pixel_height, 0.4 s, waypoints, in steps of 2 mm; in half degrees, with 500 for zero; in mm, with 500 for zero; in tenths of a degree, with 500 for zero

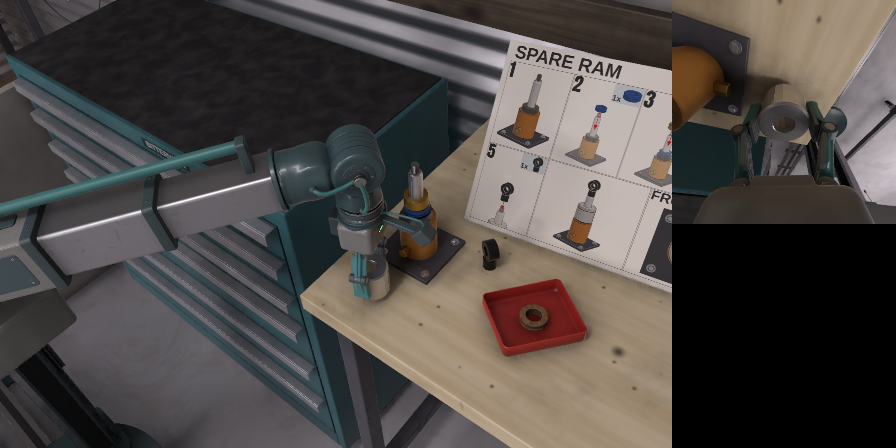R -43 725 616, 0 100 0, -39 0 -92, 55. Base. Camera 1646, -9 70 71, 99 13 0

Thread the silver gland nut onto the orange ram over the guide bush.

R363227512500487500490 B500500500
